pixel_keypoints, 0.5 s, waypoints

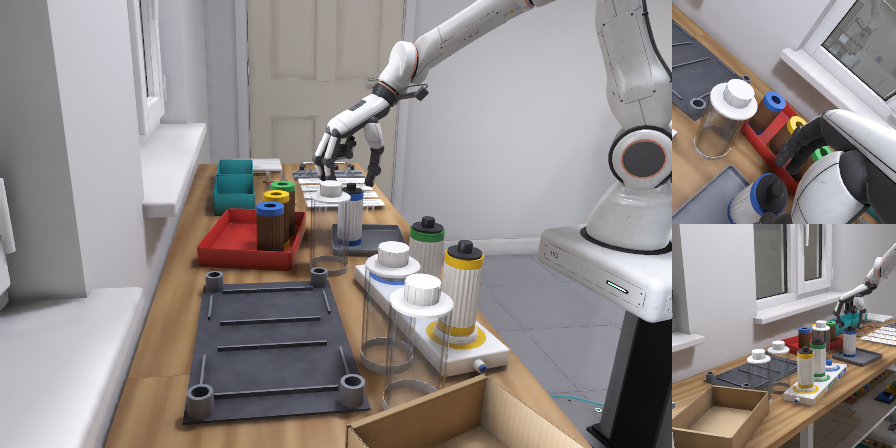R 35 -101 1269, -2 94 33, -96 7 -26, 65, tips 21 23 176, 34 109 178, 9 110 178, -14 57 94, -30 55 85. Base. Camera 484, 3 -94 -33

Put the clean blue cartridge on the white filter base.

R516377510532452510494456509t500500500i500500500m500500500r500500500l501500500 B500500500
